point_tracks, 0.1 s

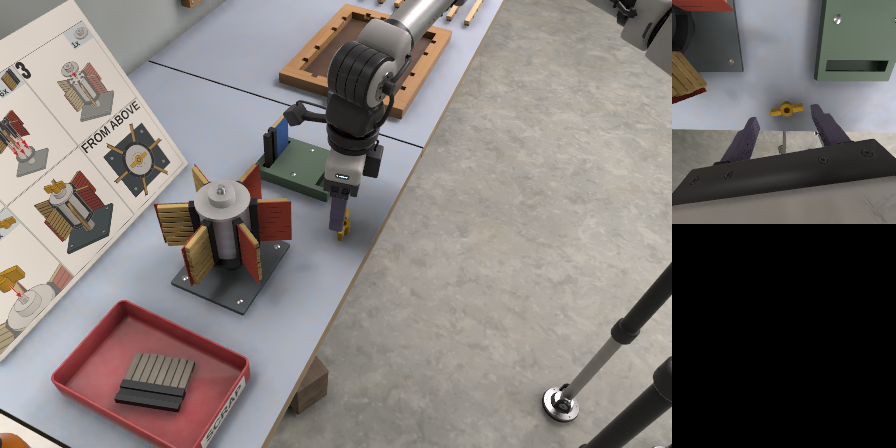R 9 -31 825, -9 67 74, 19 -72 67, 72. Camera 654, 4 -67 -74
0: (349.9, 140.8, 0.736)
1: (334.9, 224.7, 0.794)
2: (346.2, 182.2, 0.856)

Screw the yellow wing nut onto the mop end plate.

0: (348.5, 149.1, 0.749)
1: (337.2, 231.2, 0.808)
2: (349.2, 188.5, 0.868)
